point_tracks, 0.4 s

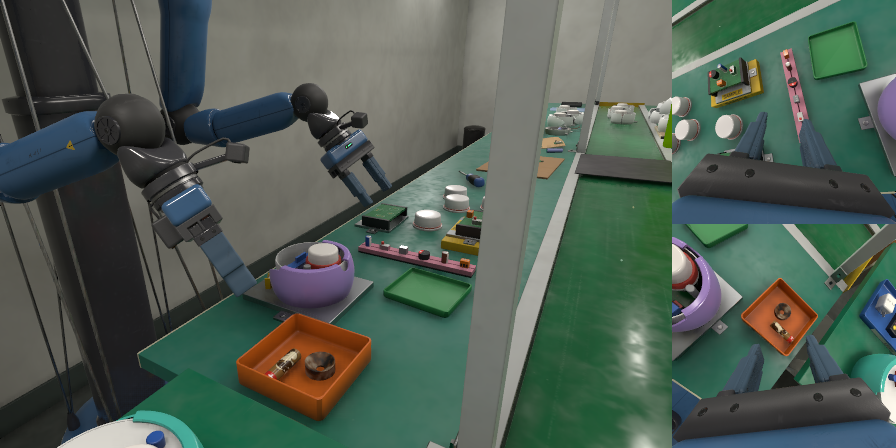R -121 70 529, 54 83 13, 29 -4 -96, 60. L 80 -65 866, 60 80 10, -72 59 -38, 46. Base. Camera 383, -2 -93 -36
0: (181.7, 198.5, 0.513)
1: (236.3, 275.9, 0.567)
2: (240.8, 281.6, 0.490)
10: (339.2, 143.7, 0.854)
11: (363.0, 200.4, 0.853)
12: (385.1, 182.4, 0.878)
base: (0.000, 0.000, 0.000)

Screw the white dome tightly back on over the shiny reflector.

0: (169.1, 204.3, 0.503)
1: (230.5, 280.9, 0.555)
2: (229.0, 288.4, 0.476)
10: (339.4, 143.6, 0.854)
11: (363.2, 200.3, 0.853)
12: (385.2, 182.3, 0.879)
